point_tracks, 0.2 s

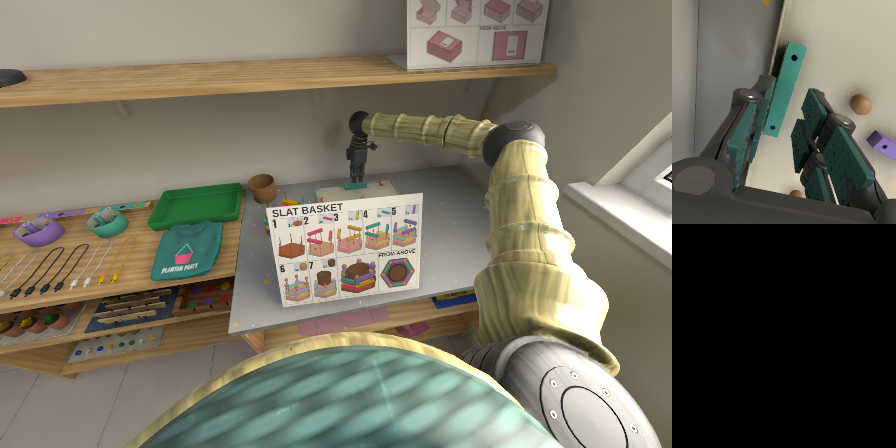R 92 -212 997, 0 69 73, 16 72 -68, 27. Base. Head -20 47. Camera 656, 0 -68 -73
0: (357.5, 150.4, 0.910)
1: (354.5, 172.3, 1.013)
2: (356.8, 178.4, 0.981)
base: (0.000, 0.000, 0.000)
head: (-0.350, 0.820)

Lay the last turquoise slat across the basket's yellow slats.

0: (357.0, 154.6, 0.925)
1: (354.0, 175.7, 1.028)
2: (356.4, 181.8, 0.996)
